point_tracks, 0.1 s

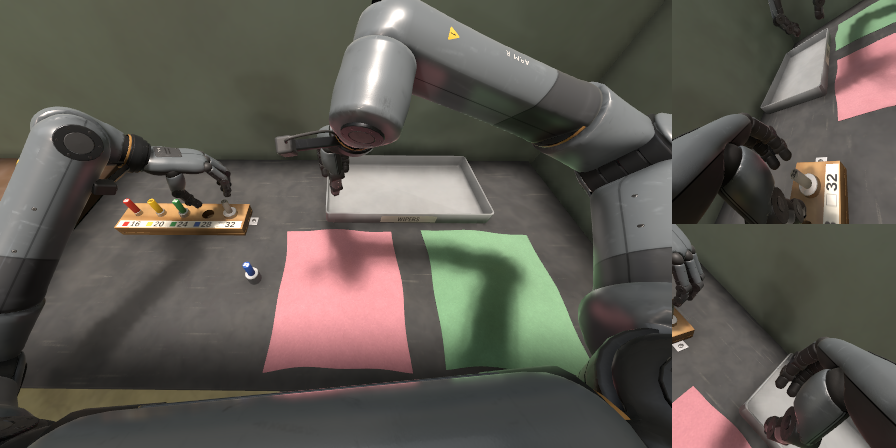R -7 -86 440, -1 59 81, -21 -79 57, 34, tips 17 21 124, 26 72 125, 6 72 125, -15 73 121. L -280 -64 523, 8 56 82, -83 50 -26, 47, tips 17 -14 123, 26 -78 125, 6 -78 125, -15 -77 121. Base. Camera 1283, 0 -61 -80
0: (331.0, 117.1, 0.343)
1: (334.5, 187.8, 0.425)
2: (328.6, 168.3, 0.456)
3: (0.017, 0.021, 0.124)
4: (0.026, 0.072, 0.125)
5: (0.006, 0.072, 0.125)
6: (-0.015, 0.073, 0.121)
10: (175.8, 150.8, 0.424)
11: (195.2, 201.6, 0.514)
12: (224.2, 187.7, 0.531)
13: (0.017, -0.014, 0.123)
14: (0.026, -0.078, 0.125)
15: (0.006, -0.078, 0.125)
16: (-0.015, -0.077, 0.121)
base: (0.000, 0.000, 0.000)

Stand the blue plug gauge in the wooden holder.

0: (303.6, 140.2, 0.339)
1: (313.0, 206.1, 0.423)
2: (306.2, 185.4, 0.452)
4: (0.026, 0.072, 0.124)
10: (148.9, 152.0, 0.404)
11: (173.9, 204.7, 0.494)
12: (204.8, 190.2, 0.511)
13: (0.016, -0.015, 0.123)
15: (0.006, -0.079, 0.125)
16: (-0.015, -0.078, 0.121)
base: (0.000, 0.000, 0.001)
